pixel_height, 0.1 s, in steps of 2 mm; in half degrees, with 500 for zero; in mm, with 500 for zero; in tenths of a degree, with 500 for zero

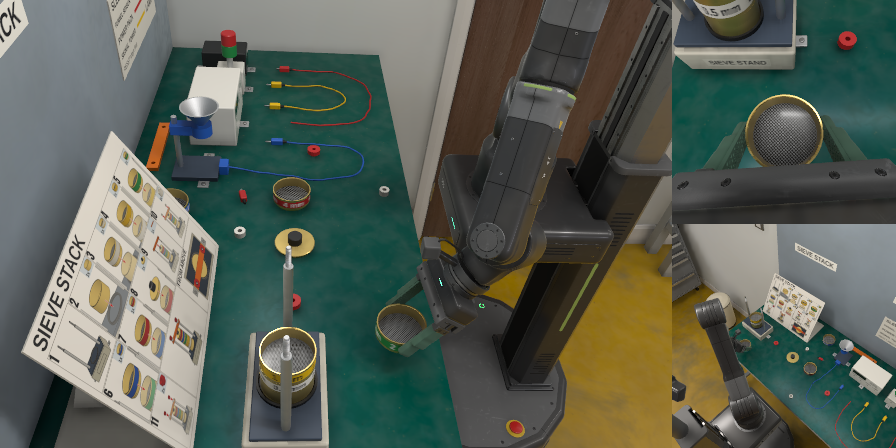R 150 724 553, -60 79 -9, -15 0 99, 78. Base. Camera 1602, 4 68 73, 100 -6 0

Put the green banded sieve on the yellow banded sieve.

R389317460500503500490 B500500500
